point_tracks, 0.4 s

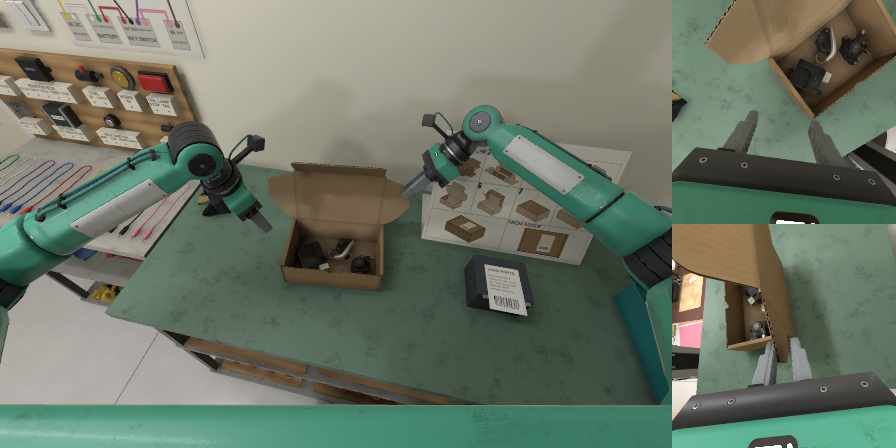R 173 -80 697, -63 58 52, 11 -59 80, 18. L -172 -17 630, 24 48 84, 60 61 -52, 65. Base. Head 0 50. Camera 670, 0 -64 -77
0: (447.3, 155.8, 0.635)
1: (406.8, 194.1, 0.682)
2: (405.4, 186.3, 0.712)
10: (226.5, 182.8, 0.529)
11: (266.2, 227.4, 0.608)
12: (248.5, 204.1, 0.652)
base: (0.000, 0.000, 0.000)
head: (0.001, 0.873)

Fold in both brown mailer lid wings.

0: (447.2, 155.9, 0.635)
1: (406.6, 192.5, 0.689)
2: (405.9, 188.4, 0.705)
10: (208.0, 154.5, 0.571)
11: (252.0, 200.8, 0.630)
12: (243.9, 181.2, 0.688)
